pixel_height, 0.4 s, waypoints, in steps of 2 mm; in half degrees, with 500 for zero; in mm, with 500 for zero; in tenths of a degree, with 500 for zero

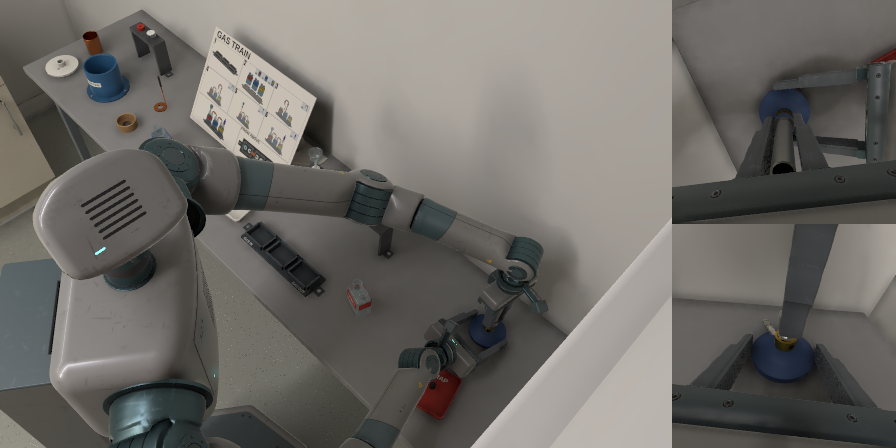R 380 1341 674, 73 43 54, 59 0 -80, 89. L 386 1287 676, 0 100 0, -81 0 -59, 27. Base. Camera 2207, 1 81 59, 100 -1 0

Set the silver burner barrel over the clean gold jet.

R486329434500500500490 L492319455500572500473 B500500500
